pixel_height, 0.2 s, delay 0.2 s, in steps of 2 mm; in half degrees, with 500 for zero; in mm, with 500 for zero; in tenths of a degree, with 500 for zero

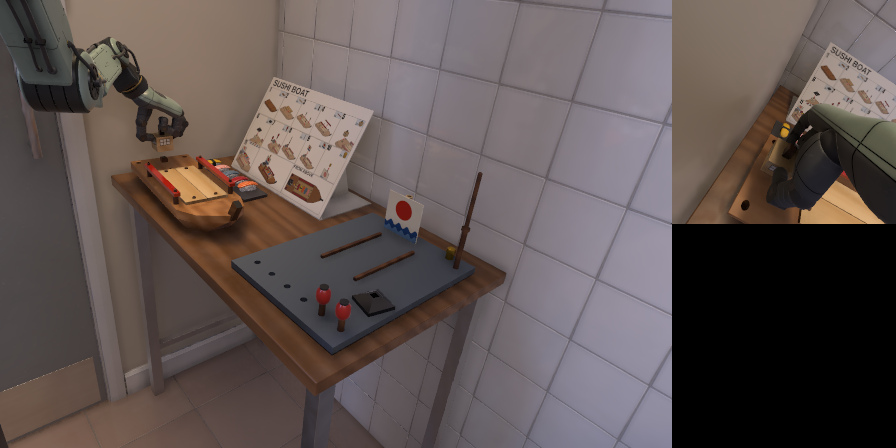R -431 422 1209, -8 99 10, 79 0 62, 24, tips 22 27 129, 23 85 130, 8 54 76, -14 52 68. Base. Camera 1372, 5 46 89, 100 -10 0

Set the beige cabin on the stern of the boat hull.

R163146467501500500485t500506499i501494498m500500501r500500500 B500500500
